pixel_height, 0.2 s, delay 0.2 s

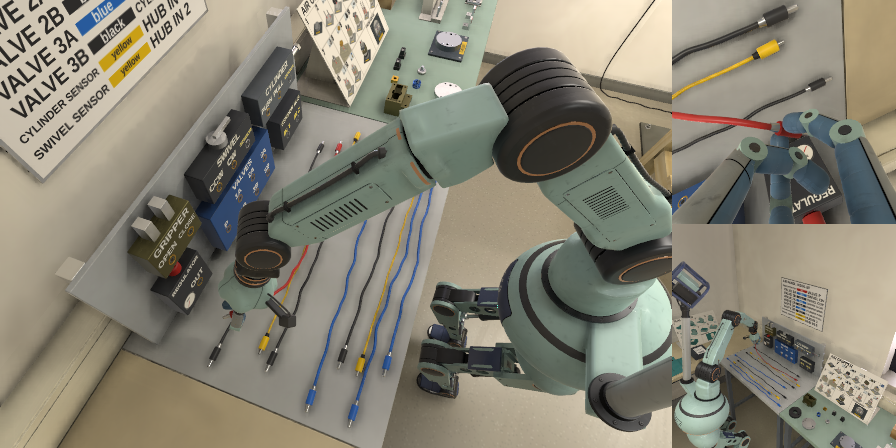R -172 682 220, -31 94 -10, -89 -33 -31, 17, tips 0 28 102, 11 1 143, -11 2 143. Base. Camera 787, 1 86 51, 100 -1 0

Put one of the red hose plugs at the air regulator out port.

R237295120500535499497t500500500i480499489m520498489 B500500500
